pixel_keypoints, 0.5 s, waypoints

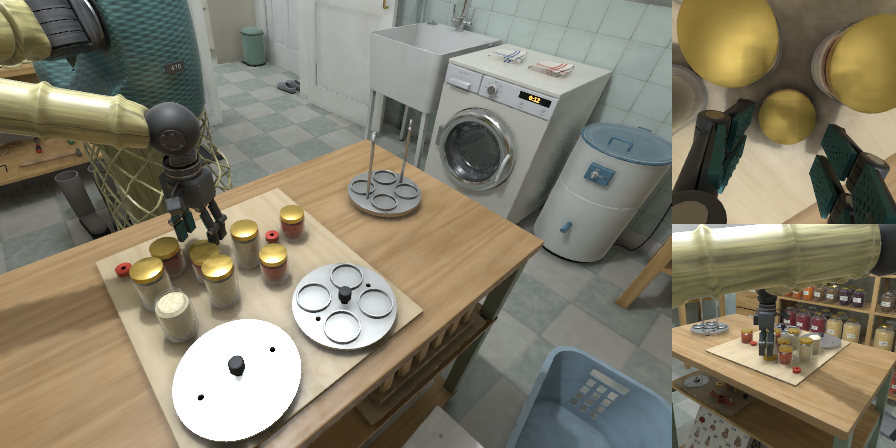R -280 18 751, -3 76 65, -96 -20 19, 61. Base. Camera 565, 3 -76 -65

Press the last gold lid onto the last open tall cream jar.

R355453519385527517351515517 B500500501
